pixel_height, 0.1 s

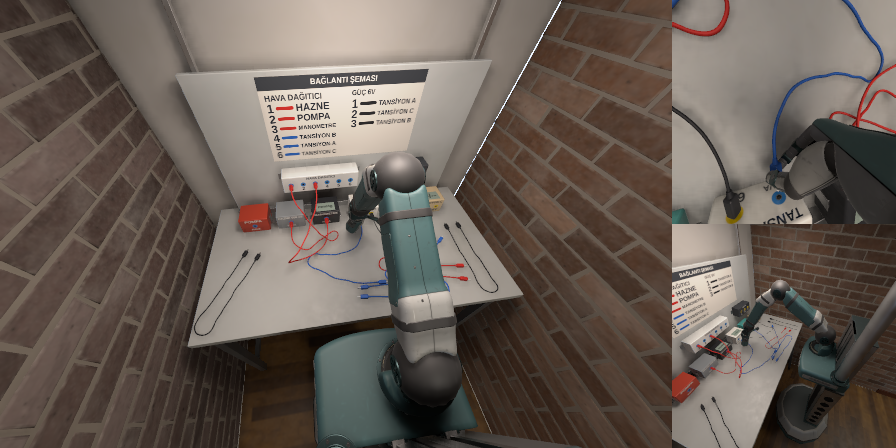R 107 771 656, 37 59 72, -59 75 -30, 1, tips 20 35 124, 16 58 125, 6 45 63. Base. Head -7 50. Camera 811, 0 77 64, 100 0 0

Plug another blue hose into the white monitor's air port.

R358220040500500500499t499518493i503482492m500500500 B500500500
